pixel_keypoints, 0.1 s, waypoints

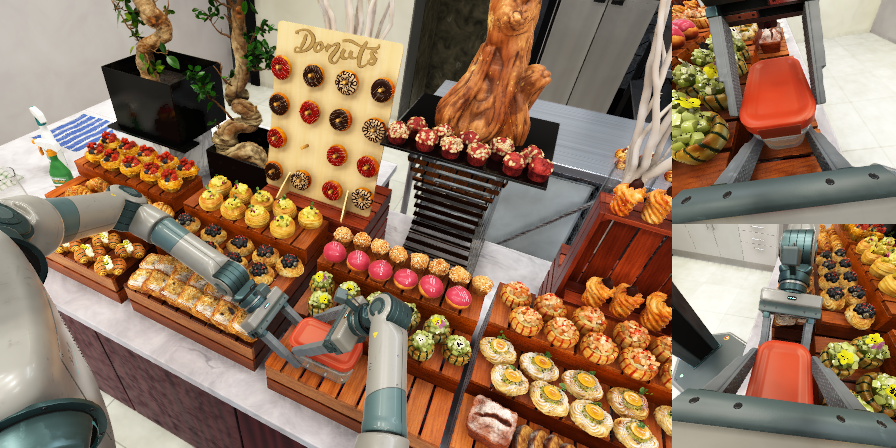R -65 267 1039, -67 33 66, 43 -56 71, 97. L -80 318 1089, 68 71 15, -43 56 -71, 76. Camera 1079, 5 -77 -64

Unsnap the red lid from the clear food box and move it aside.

R507642487463680492482632484 L435637499460705505475667495
